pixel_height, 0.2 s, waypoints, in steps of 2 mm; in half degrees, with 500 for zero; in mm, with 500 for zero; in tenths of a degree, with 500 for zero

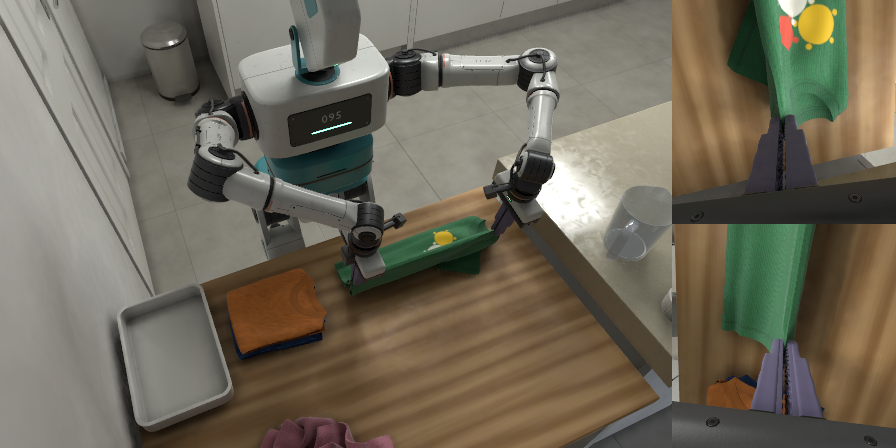R 29 1058 691, -6 99 15, 38 16 -91, 4. L 387 1059 834, -6 99 15, -38 -16 91, 4. Base. Camera 1952, -2 78 63, 100 2 0

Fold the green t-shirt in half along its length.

R358283441503500501501 L499233441503500501502
